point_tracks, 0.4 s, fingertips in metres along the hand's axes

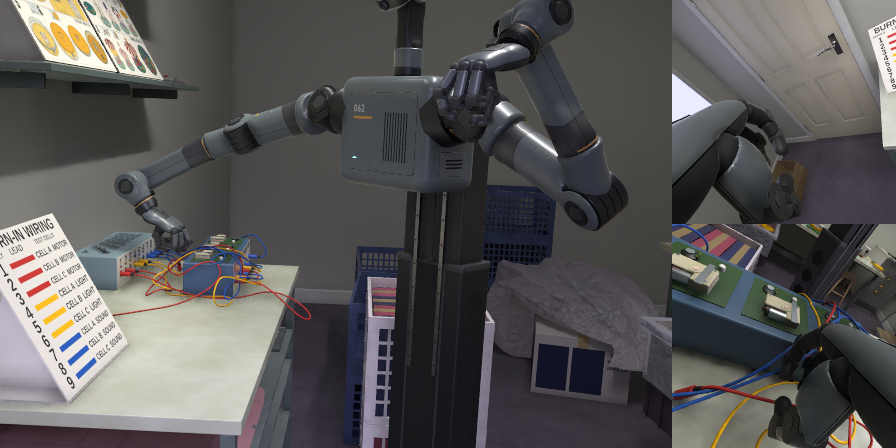R -459 82 1976, -1 95 30, 96 9 -26, 8, tips 17 29 108, 25 63 109, 6 44 75, -13 40 67. L 191 -149 1050, -20 98 4, 79 14 59, 10, tips 18 -28 107, 26 -65 109, 6 -44 75, -13 -40 67. Base. Camera 1307, 4 -99 -16
0: (168.8, 211.1, 1.940)
1: (167.0, 251.7, 1.979)
2: (175.8, 252.7, 1.972)
3 thumb: (0.017, 0.029, 0.108)
4 index: (0.025, 0.063, 0.109)
5 middle: (0.006, 0.044, 0.075)
6 ring: (-0.013, 0.040, 0.067)
10: (480.1, 43.4, 1.045)
11: (469.9, 125.3, 1.059)
12: (456.1, 120.7, 1.041)
13 thumb: (0.018, -0.028, 0.107)
14 index: (0.026, -0.065, 0.109)
15 middle: (0.006, -0.044, 0.075)
16 ring: (-0.013, -0.040, 0.067)
base: (0.000, 0.000, 0.000)

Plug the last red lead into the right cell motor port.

0: (166.4, 220.7, 1.943)
1: (164.7, 261.1, 1.983)
2: (173.4, 262.1, 1.976)
3 thumb: (0.017, 0.030, 0.107)
10: (480.0, 43.4, 1.045)
11: (469.8, 125.4, 1.059)
12: (455.9, 120.8, 1.041)
13 thumb: (0.017, -0.028, 0.107)
14 index: (0.025, -0.065, 0.108)
15 middle: (0.006, -0.044, 0.074)
16 ring: (-0.013, -0.040, 0.066)
